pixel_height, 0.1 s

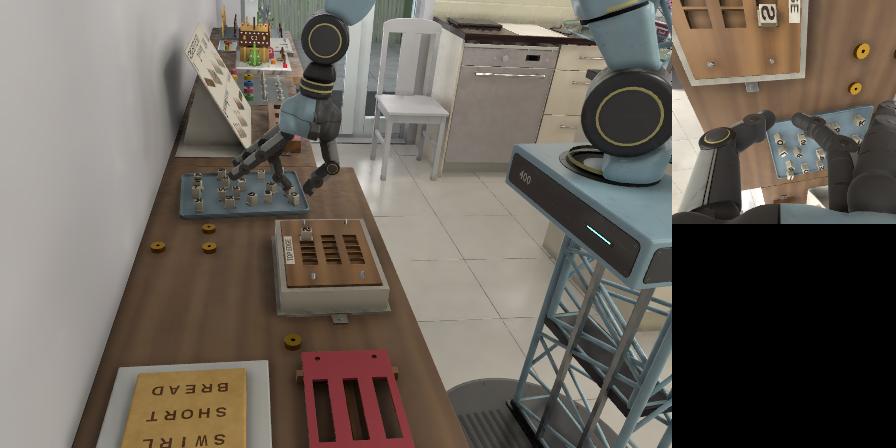R -45 440 954, -14 99 -1, -99 -14 -5, 21, tips 0 -24 176, 30 121 161, 0 21 177, -30 121 161. Base. Camera 545, 3 48 87, 100 -7 0

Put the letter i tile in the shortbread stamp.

R291168104500506500499t500500500i500505496m500500500r500505496 B500500500
